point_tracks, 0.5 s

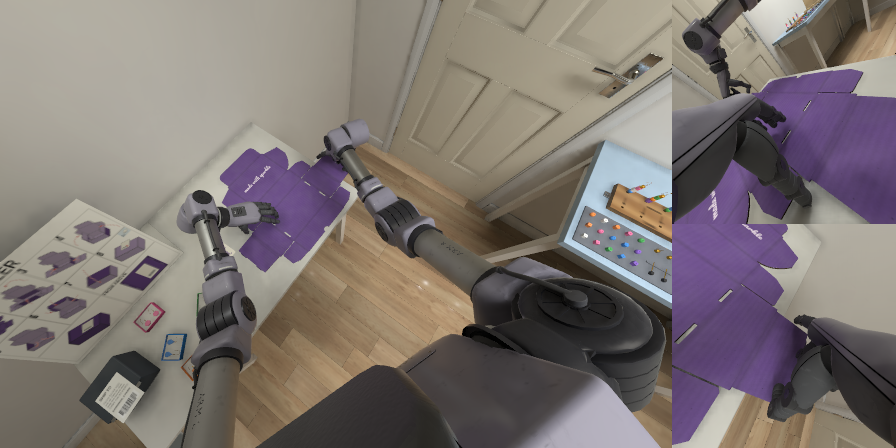R 12 -224 891, 21 47 86, -73 -51 46, 59, tips 16 17 109, 30 143 97, 5 40 64, -11 38 59, -27 36 54. L -266 4 803, 16 26 95, -92 40 5, 96, tips 16 14 122, 26 -104 125, 5 -106 125, -16 -106 121, -39 -101 104. Base. Camera 1583, 0 -32 -95
0: (331.2, 143.3, 0.788)
1: (345.5, 170.8, 0.873)
2: (330.8, 162.9, 0.909)
3: (0.016, 0.017, 0.109)
4: (0.030, 0.143, 0.097)
5: (0.005, 0.040, 0.064)
6: (-0.011, 0.038, 0.059)
7: (-0.027, 0.036, 0.054)
10: (242.4, 214.4, 0.688)
11: (246.3, 230.6, 0.806)
12: (275.5, 217.8, 0.800)
13: (0.016, 0.014, 0.122)
14: (0.026, -0.104, 0.125)
15: (0.005, -0.106, 0.125)
16: (-0.016, -0.106, 0.121)
17: (-0.039, -0.101, 0.104)
base: (0.000, 0.000, 0.000)

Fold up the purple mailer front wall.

0: (338.9, 144.1, 0.788)
1: (352.4, 171.5, 0.873)
2: (337.4, 163.6, 0.909)
3: (0.015, 0.018, 0.108)
4: (0.030, 0.144, 0.097)
6: (-0.011, 0.038, 0.060)
10: (251.3, 212.6, 0.693)
11: (254.6, 228.5, 0.811)
12: (282.9, 216.7, 0.804)
13: (0.015, 0.010, 0.124)
14: (0.026, -0.106, 0.124)
15: (0.005, -0.105, 0.126)
16: (-0.016, -0.106, 0.122)
17: (-0.040, -0.102, 0.103)
